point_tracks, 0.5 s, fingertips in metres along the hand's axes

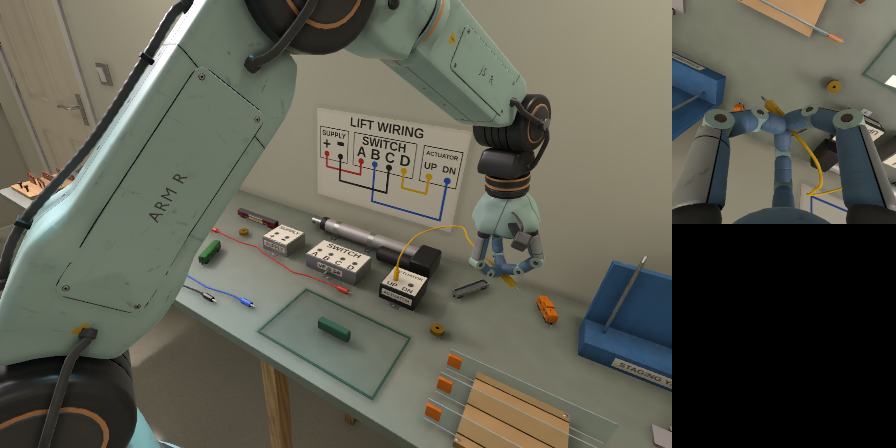R 278 82 589, 16 88 45, -75 -18 63, 1, tips 0 -6 130, 8 4 133, -9 4 133. Base. Camera 1391, 2 -87 -49
0: (504.4, 207.7, 0.535)
1: (506.9, 273.5, 0.582)
2: (494.0, 270.2, 0.596)
3 thumb: (0.000, -0.006, 0.130)
4 index: (0.008, 0.004, 0.133)
5 middle: (-0.009, 0.004, 0.133)
base: (0.000, 0.000, 0.000)

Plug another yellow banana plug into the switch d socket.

0: (452.1, 196.5, 0.548)
1: (427.3, 246.9, 0.632)
2: (419.0, 238.7, 0.641)
3 thumb: (0.000, 0.003, 0.123)
4 index: (-0.011, -0.006, 0.116)
5 middle: (0.009, -0.005, 0.117)
